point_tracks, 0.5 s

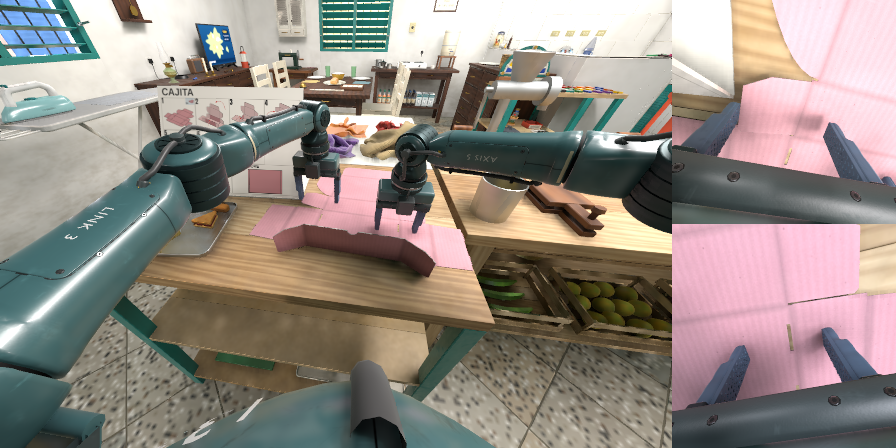R 148 5 552, 1 70 72, 99 9 -11, 80. L -48 -78 630, 1 78 63, 98 12 -16, 92. Base. Camera 1191, 0 -77 -64
0: (405.4, 184.9, 0.466)
1: (374.6, 223.0, 0.557)
2: (415.9, 226.8, 0.546)
10: (314.9, 154.0, 0.555)
11: (337.4, 197.3, 0.621)
12: (298.8, 193.4, 0.639)
base: (0.000, 0.000, 0.000)

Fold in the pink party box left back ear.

0: (403.2, 194.2, 0.480)
1: (373.5, 230.7, 0.570)
2: (413.8, 233.7, 0.561)
10: (321.5, 142.0, 0.535)
11: (347.7, 186.7, 0.595)
12: (308.6, 186.1, 0.621)
